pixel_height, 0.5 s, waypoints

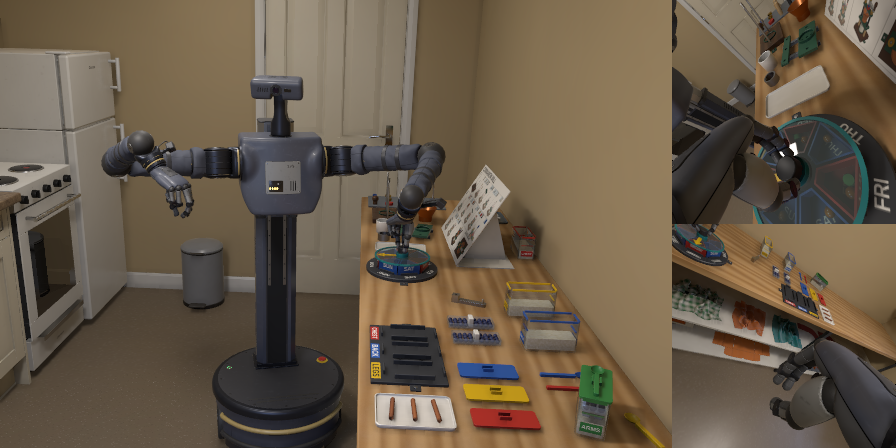R -429 510 1732, 6 100 -1, 89 -6 -45, 15, tips 15 32 124, 23 62 126, 7 62 125, -10 40 66, -22 39 59. L 236 666 1929, 0 100 0, 17 0 -99, 24, tips 15 -26 124, 23 -65 125, 6 -65 124, -10 -43 56, -22 -42 51. Base. Camera 744, 1 29 96, 100 -3 0

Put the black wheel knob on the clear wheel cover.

R180211234500500500501i500500500m500500500r500500500l500500500 L402246077500527500485t500488497i499507498m501504499r500500500l500500500 B500500500
